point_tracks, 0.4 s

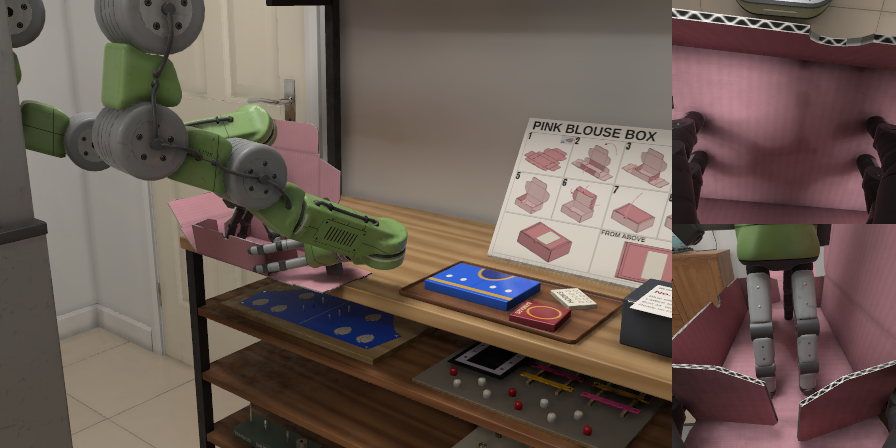R -95 48 1473, -70 6 71, 69 -21 70, 126, tips 18 -92 134, 18 92 135, -18 86 138, -18 -85 138. L -154 55 1529, 2 96 28, -78 -16 60, 126, tips 18 74 147, 18 -74 147, -18 -74 146, -18 74 147. Base. Camera 1266, -1 -96 -28
0: (329.4, 245.3, 1.388)
1: (259.0, 256.6, 1.423)
2: (313.1, 239.1, 1.524)
3: (0.018, -0.092, 0.134)
4: (0.018, 0.092, 0.135)
5: (-0.018, 0.086, 0.138)
6: (-0.018, -0.085, 0.138)
10: (256.7, 192.7, 1.495)
11: (234.6, 243.4, 1.572)
12: (286.3, 256.2, 1.485)
13: (0.018, 0.074, 0.147)
14: (0.018, -0.074, 0.147)
15: (-0.018, -0.074, 0.146)
16: (-0.018, 0.074, 0.147)
base: (0.000, 0.000, 0.000)

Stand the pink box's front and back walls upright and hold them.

0: (329.2, 245.6, 1.389)
1: (258.9, 256.9, 1.424)
2: (313.2, 239.4, 1.525)
3: (0.018, -0.089, 0.136)
4: (0.018, 0.084, 0.139)
5: (-0.018, 0.073, 0.144)
6: (-0.018, -0.074, 0.143)
10: (255.3, 200.1, 1.497)
11: (234.7, 250.7, 1.572)
12: (282.7, 263.3, 1.489)
13: (0.018, 0.066, 0.149)
14: (0.018, -0.066, 0.149)
15: (-0.018, -0.073, 0.147)
16: (-0.018, 0.073, 0.147)
